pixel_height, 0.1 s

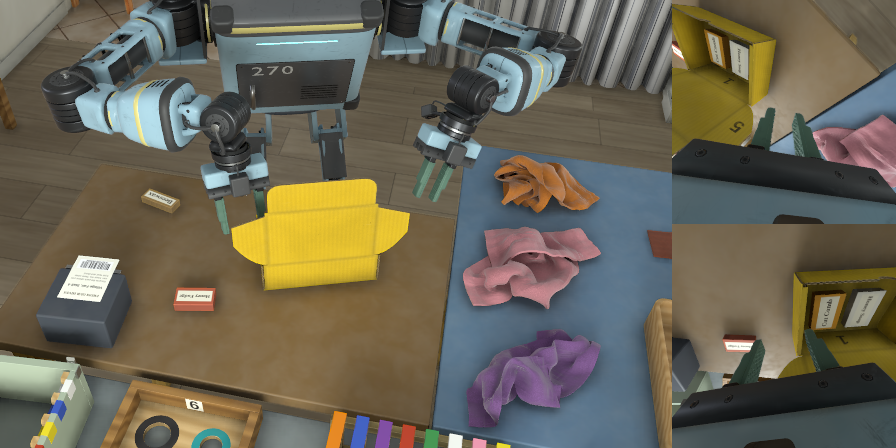R -149 921 944, 10 97 -22, 94 -2 34, 57. L 193 897 1008, -33 87 -36, 90 41 15, 26. Camera 1033, 2 70 72, 100 -2 0

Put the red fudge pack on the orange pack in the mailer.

R216225112500490500500 L425191136
